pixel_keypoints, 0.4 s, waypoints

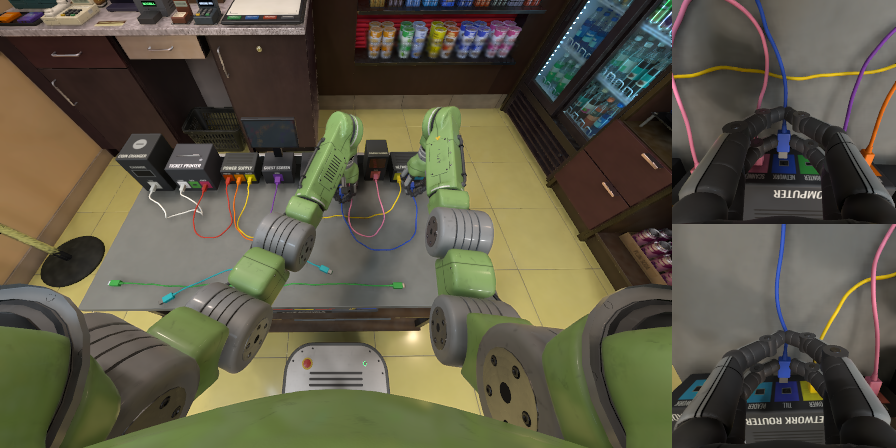R 262 -117 819, 0 52 85, -100 -1 0, 0, tips 19 -3 147, 18 7 147, -18 13 146, -18 -12 145. L 19 -94 802, 0 52 85, -100 2 -2, 0, tips 18 5 147, 18 -4 147, -18 -13 146, -18 13 146. Base. Head 0 58. Camera 678, 0 -53 -85

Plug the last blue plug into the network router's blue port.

R587408502579447502573447502t500532477i500457466m500459472r500540473 L505418503501456504507456503t501467477i500543465m500541471r500458471 B500500500 E499500
